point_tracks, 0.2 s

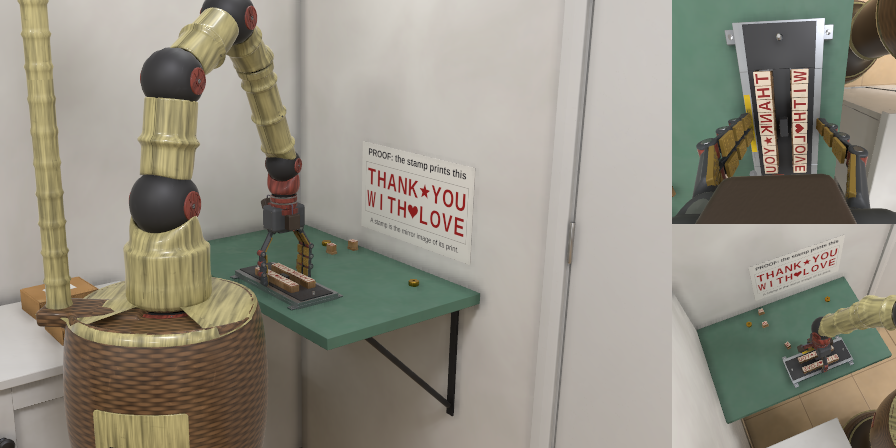R -125 126 2066, -1 96 28, -80 16 -58, 102. Camera 723, 1 -96 -28
0: (283.1, 227.5, 2.033)
1: (304.0, 270.1, 2.101)
2: (262.2, 279.9, 2.031)

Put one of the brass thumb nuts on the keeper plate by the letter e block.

0: (283.4, 219.7, 2.029)
1: (304.2, 262.6, 2.098)
2: (262.5, 272.2, 2.027)
